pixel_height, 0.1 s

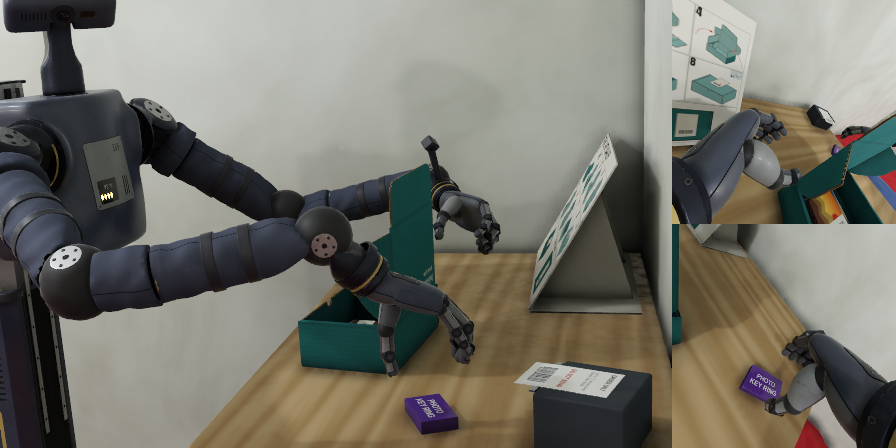R 89 424 1112, 11 99 2, 97 -12 19, 74, tips 15 2 124, 21 91 125, 4 91 125, -12 91 121, -27 93 108. L 194 360 1533, -36 37 -86, -92 0 38, 56, tips 15 -11 124, 21 -82 125, 4 -82 125, -13 -83 121, -28 -85 109. Base. Camera 510, -1 21 98, 100 6 0

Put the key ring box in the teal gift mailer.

R427377057500500500495t500502500i500498500m500498500r500498500l500498501 L459233150t500500500i500500500m500500500r500500500l500500501 B500500500
